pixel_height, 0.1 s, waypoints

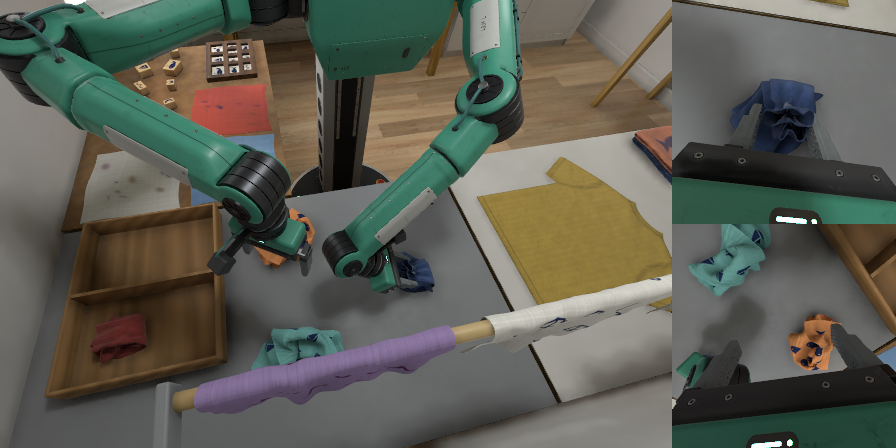R -94 527 250, 0 100 0, -93 0 36, 107. L 189 682 291, 76 65 11, 14 0 -99, 51. Base. Camera 719, 2 85 52, 100 -3 0

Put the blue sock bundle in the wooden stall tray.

R276257192 L405270041500500501527 B500500500
